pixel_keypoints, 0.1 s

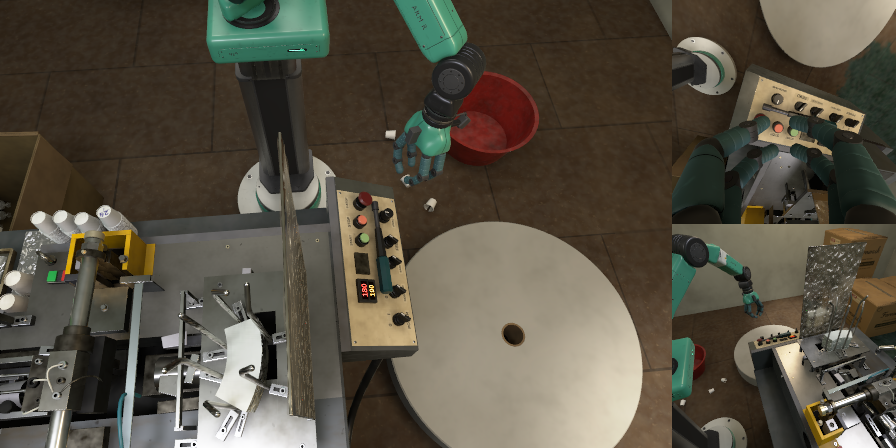R 160 -111 923, -18 56 81, 47 77 -43, 20, tips 18 -22 145, 18 14 144, -18 14 144, -18 -14 144. Camera 1832, 1 -42 -91

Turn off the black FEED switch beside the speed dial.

R597377515573432509578444516t500513497i500487495m500487495r500513495
